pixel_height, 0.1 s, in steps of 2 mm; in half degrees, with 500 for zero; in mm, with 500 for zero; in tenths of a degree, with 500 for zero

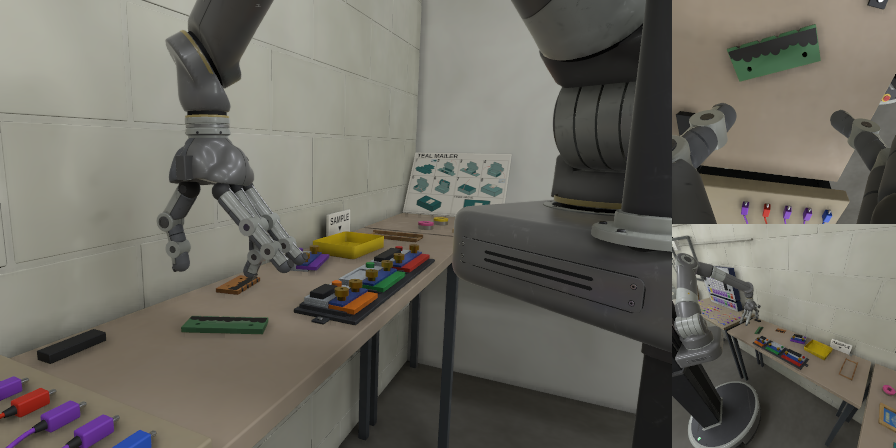R -173 164 638, 2 100 0, 95 -2 -32, 94, tips 0 -60 176, 30 119 162, 0 58 178, -30 125 157. Base. Camera 1085, 0 17 99, 100 -1 0

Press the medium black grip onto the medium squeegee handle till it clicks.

R175271454500504501501t500500500i500506494m500500500r500499500
